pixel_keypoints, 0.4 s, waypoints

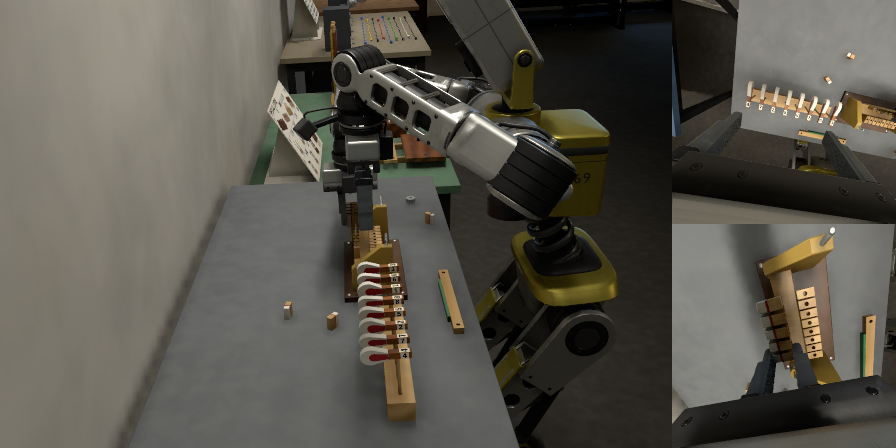R 35 -12 1408, 6 90 43, 100 -5 -4, 24. L 44 -29 1019, 6 90 43, 1 -43 90, 110. Base. Camera 1522, -6 -90 -43

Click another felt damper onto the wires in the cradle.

R512412500499492501531489500 L524359499526445500529498500 B499500500
